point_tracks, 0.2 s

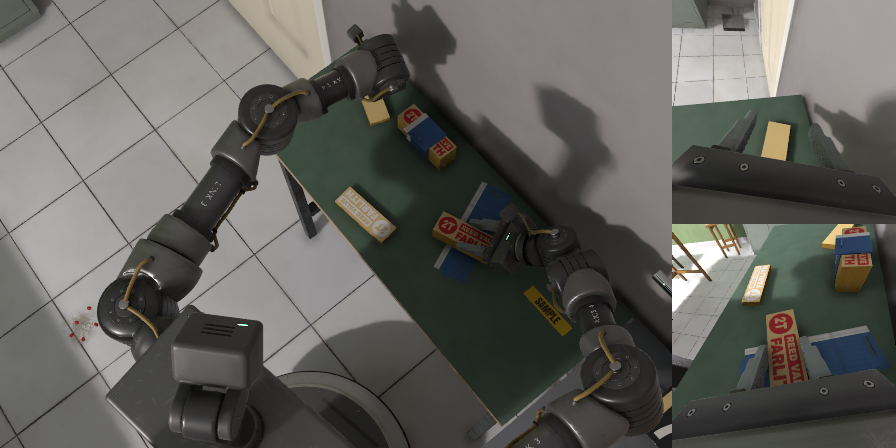R 266 23 1419, -63 -13 77, 50 -82 27, 44. L 58 -352 1537, -14 -37 92, 95 -30 3, 72. Base. Camera 1400, -9 -36 -93
0: (519.1, 243.8, 1.327)
1: (461.8, 247.9, 1.411)
2: (476.5, 221.0, 1.428)
10: (372.7, 68.9, 1.427)
11: (382.4, 52.6, 1.539)
12: (341.4, 65.4, 1.536)
base: (0.000, 0.000, 0.000)

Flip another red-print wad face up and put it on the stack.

0: (519.1, 243.8, 1.328)
1: (459.0, 253.3, 1.409)
2: (479.4, 215.8, 1.432)
10: (372.8, 68.8, 1.428)
11: (382.5, 52.5, 1.539)
12: (341.5, 65.3, 1.536)
